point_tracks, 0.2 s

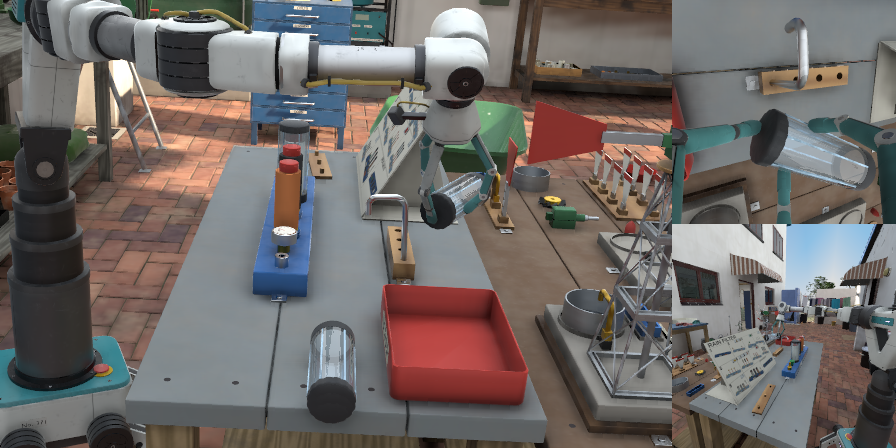R 171 -29 1327, 1 75 66, 57 -55 61, 58, tips 0 -34 198, 31 18 199, -32 18 199. Base. Camera 574, 6 -93 -36
0: (448.4, 143.9, 1.247)
1: (430.3, 218.4, 1.303)
2: (454.2, 192.1, 1.351)
3: (0.000, -0.034, 0.198)
4: (0.031, 0.018, 0.199)
5: (-0.032, 0.018, 0.199)
base: (0.000, 0.000, 0.000)

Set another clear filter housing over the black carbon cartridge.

0: (438.5, 117.5, 1.238)
1: (427.2, 190.5, 1.302)
2: (437.6, 165.2, 1.344)
3: (0.000, -0.010, 0.192)
4: (-0.002, -0.001, 0.187)
5: (0.003, -0.001, 0.187)
